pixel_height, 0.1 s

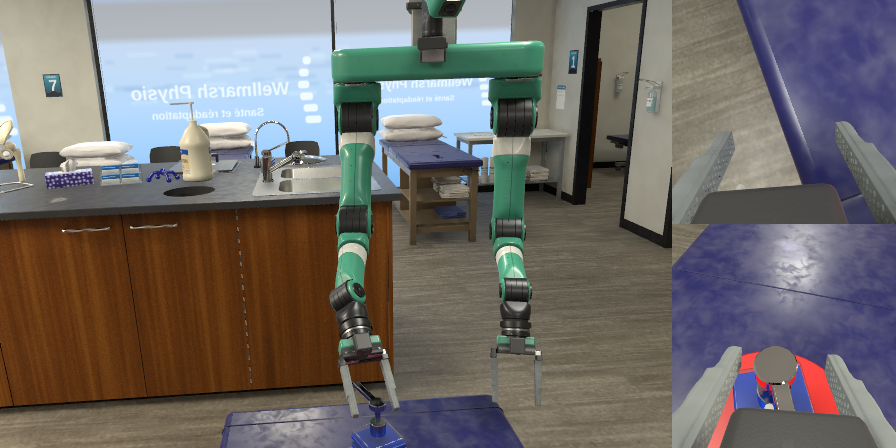R 51 600 892, 17 56 -81, -98 1 -21, 66. L 382 724 1092, -9 88 -47, -98 0 19, 80. Base. Camera 793, -1 27 96, 100 4 0

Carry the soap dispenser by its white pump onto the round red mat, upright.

R371387221500500500514 L515398069 B500500500
